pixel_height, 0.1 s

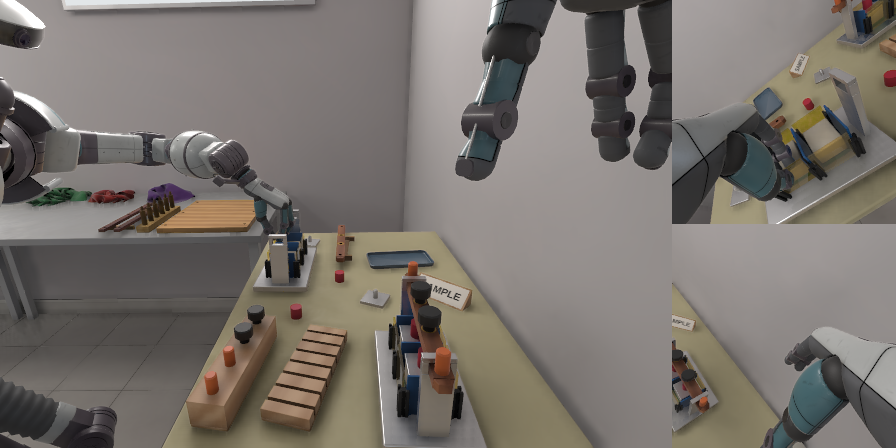R 153 31 247, 0 100 0, 93 0 37, 119, tips 21 -14 152, 30 130 154, 6 130 155. L -181 366 977, 2 100 4, -100 2 7, 0, tips 22 -48 153, 33 -68 154, 9 -67 154. Base. Camera 461, -1 32 95, 100 2 0

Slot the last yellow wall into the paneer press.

R560145430t500500500i500500500m500500500 L275235091500500500500t500495498i500502499m500503498 B500500500
